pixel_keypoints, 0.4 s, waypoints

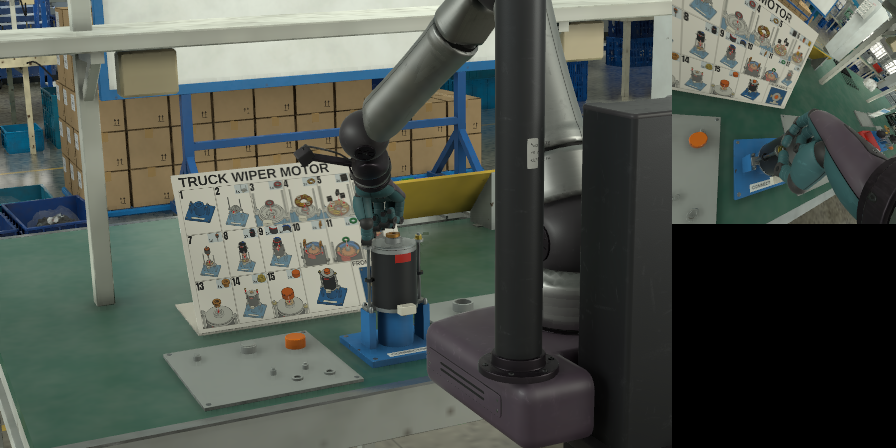R 57 37 1846, 3 97 26, 20 -26 95, 0, tips 18 36 106, 19 57 108, 6 43 69, -10 41 62, -22 39 56. Base. Camera 662, -3 -97 -24

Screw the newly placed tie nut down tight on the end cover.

R531426499529535499536529500t500498500i500502500m500500501r500500500l500500501 B500500500
